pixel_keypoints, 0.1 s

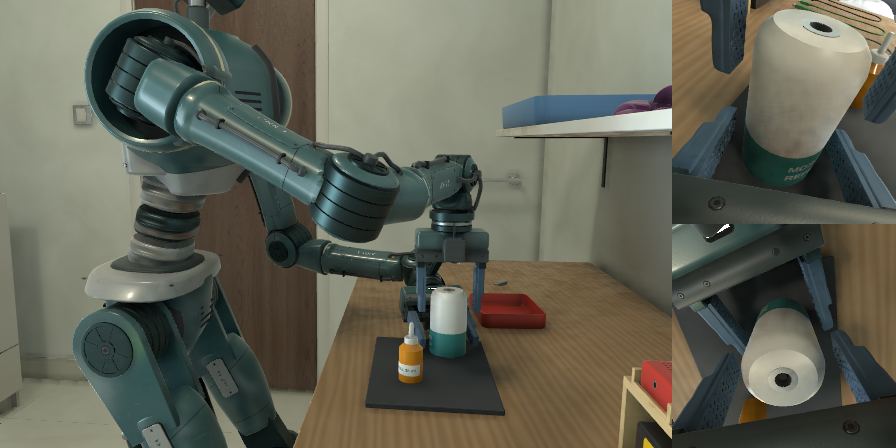R 182 129 921, 0 99 14, 100 1 -6, 76. L 181 186 930, 10 47 -88, -99 1 -10, 76. Base. Camera 1129, 0 -99 -14

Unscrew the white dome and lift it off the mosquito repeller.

R612508500593617499628617502 L592604500593669502627667498 B500500500
